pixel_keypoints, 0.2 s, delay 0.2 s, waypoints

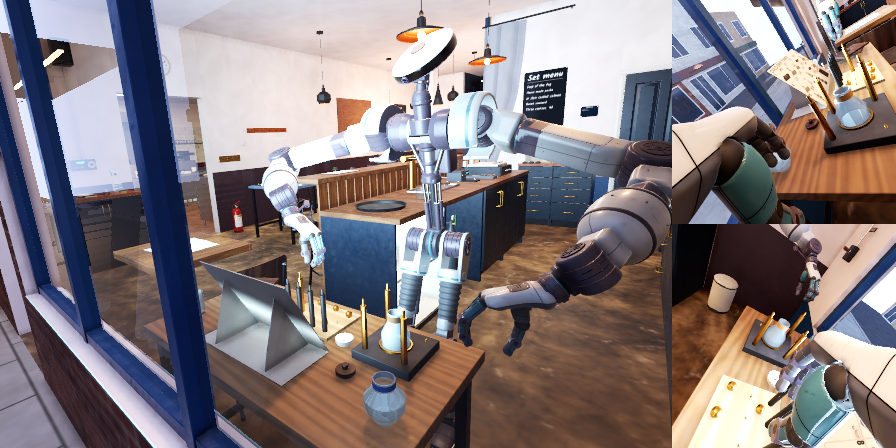R -86 126 1255, 9 98 18, 61 9 -79, 36, tips 21 30 153, 33 86 154, 9 86 154. L 338 260 785, -20 94 27, 96 25 -14, 68, tips 21 -14 153, 34 -102 155, 9 -102 154. Base. Camera 1338, -6 -97 -22

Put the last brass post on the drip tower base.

R463508520462554524471559517t500499499i500501500m501501500 L668601500671683500628663501t500500500i500500500 B499500500
